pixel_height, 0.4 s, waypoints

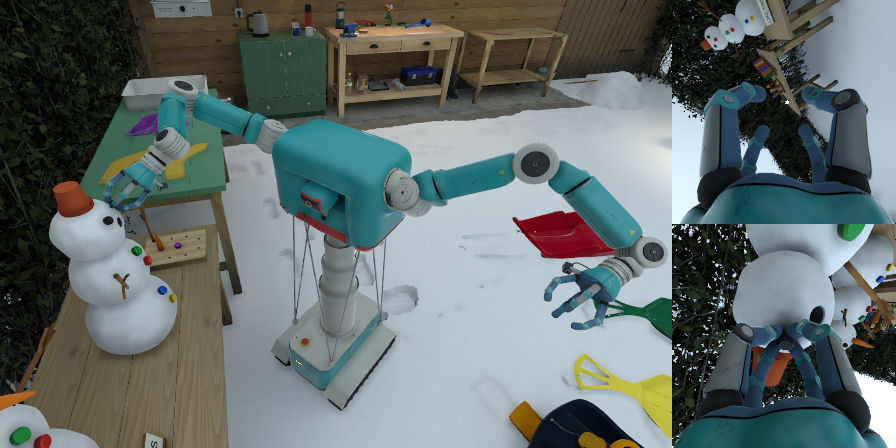R -573 546 768, -62 50 -61, 45 -41 -79, 14, tips 0 -13 122, 14 0 122, 0 15 122, -14 0 123. L 493 611 482, -82 42 -40, 22 86 45, 56, tips 0 34 123, 34 0 123, 0 -35 123, -35 0 123. Base. Camera 1028, 1 62 78, 100 -1 0

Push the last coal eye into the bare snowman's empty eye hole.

R112204479500500500486t500522483i469500475m500469476r531500474 L562309416500500500501t500499500i500500500m500500500r499500500 B500500500
